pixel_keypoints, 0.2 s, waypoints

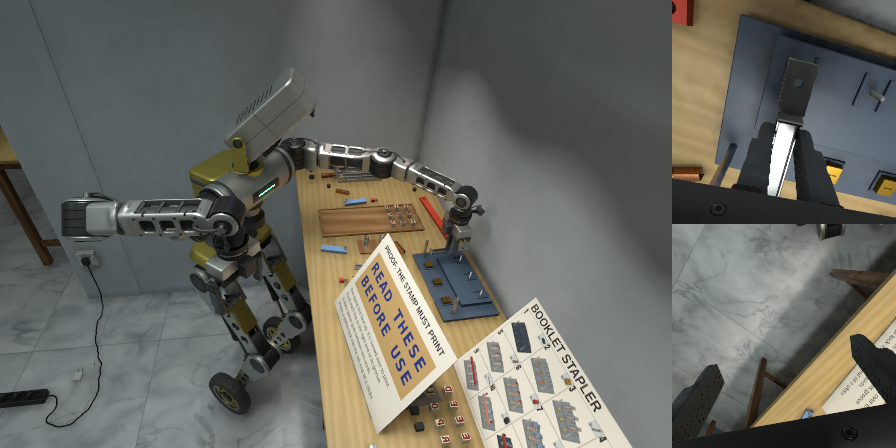R -211 148 900, -4 78 63, 53 -52 67, 110. L 389 81 1391, -4 78 63, 22 62 -75, 19. Base. Camera 1009, 4 -78 -63

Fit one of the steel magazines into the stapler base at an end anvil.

R397539500 L620499506614544508611536503 B500500500
